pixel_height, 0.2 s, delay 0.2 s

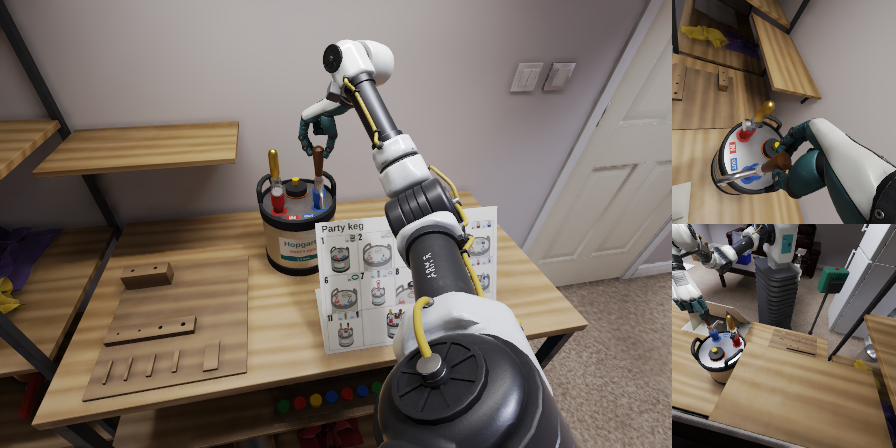R -32 348 694, 1 100 -1, -88 1 48, 22, tips 15 30 124, 24 66 125, 7 67 124, -10 40 62, -21 39 56. Base. Head -56 38. Camera 699, 1 63 78, 100 -2 0

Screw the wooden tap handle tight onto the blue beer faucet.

R318151352501584499485t502506499i500497499m499495499r500500496l500500497 B500500500
